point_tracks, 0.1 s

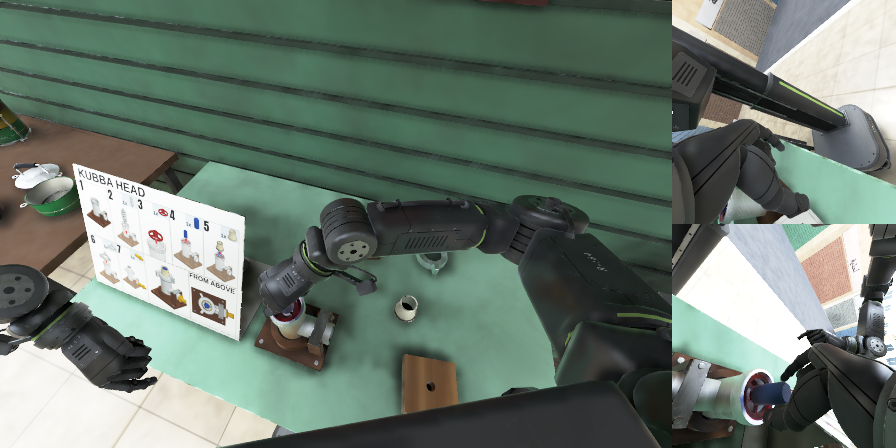R -94 135 473, -24 38 89, -76 49 -42, 26, tips 12 12 105, 13 64 105, 6 37 55, -8 34 50, -18 34 45. L -323 231 447, 25 42 87, -65 -60 47, 41, tips 12 -3 104, 13 -75 105, 5 -37 62, -8 -34 55, -18 -33 50. Base. Head -8 52. Camera 629, 0 -62 -79
0: (287.9, 287.8, 0.366)
1: (292.9, 291.4, 0.482)
2: (270.8, 307.3, 0.463)
3: (0.012, 0.012, 0.105)
4: (0.013, 0.064, 0.105)
5: (0.006, 0.037, 0.055)
6: (-0.008, 0.034, 0.050)
7: (-0.018, 0.034, 0.045)
10: (60.1, 363.7, 0.342)
11: (136.9, 346.3, 0.461)
12: (148.0, 376.9, 0.432)
13: (0.012, -0.003, 0.104)
14: (0.013, -0.075, 0.105)
15: (0.005, -0.037, 0.062)
16: (-0.008, -0.034, 0.055)
17: (-0.018, -0.033, 0.050)
base: (0.000, 0.000, 0.000)
head: (-0.143, 0.902)

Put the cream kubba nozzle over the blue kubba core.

0: (287.9, 287.8, 0.366)
1: (298.2, 287.5, 0.487)
2: (264.9, 311.6, 0.458)
3: (0.012, -0.006, 0.105)
4: (0.013, 0.081, 0.105)
5: (0.006, 0.037, 0.060)
6: (-0.008, 0.034, 0.052)
7: (-0.018, 0.033, 0.047)
10: (60.1, 363.8, 0.342)
11: (136.8, 346.2, 0.461)
12: (148.0, 377.0, 0.432)
13: (0.013, -0.003, 0.104)
